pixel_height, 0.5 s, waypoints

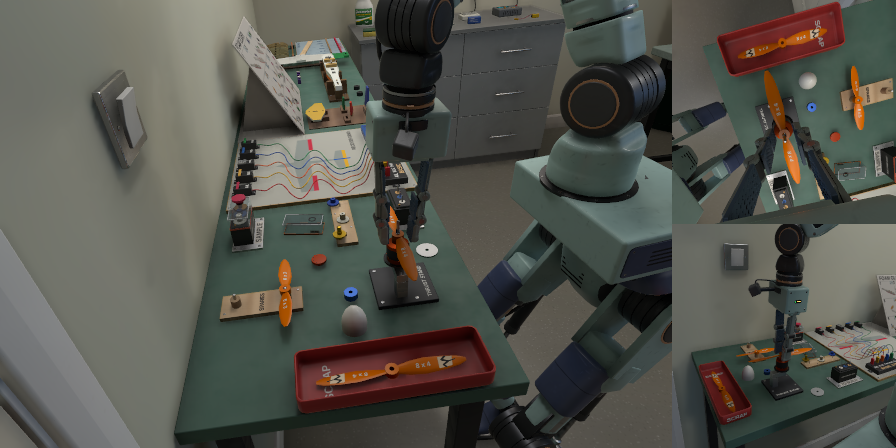R 63 373 521, -6 100 0, -99 -6 -11, 31. Camera 494, -4 57 82, 100 8 0

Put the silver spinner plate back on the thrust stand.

R398209151500501500500
